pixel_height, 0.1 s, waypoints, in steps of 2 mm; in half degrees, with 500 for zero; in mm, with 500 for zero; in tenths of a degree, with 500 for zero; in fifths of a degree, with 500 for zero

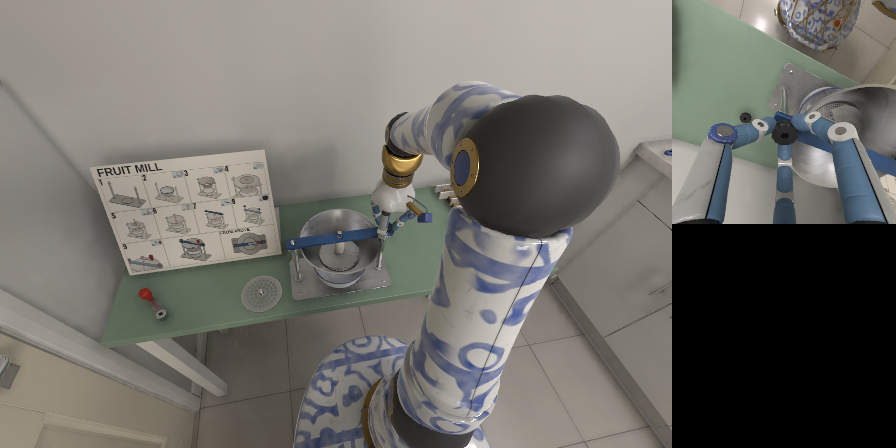R 120 545 450, -1 100 1, -100 -1 -8, 23, tips 0 -18 146, 19 8 146, -16 11 146. Base. Head -11 50. Camera 1548, 0 77 64, 100 0 0

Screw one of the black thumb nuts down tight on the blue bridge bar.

R385225502499600501486t500520489i469488481m528481480 B501499500
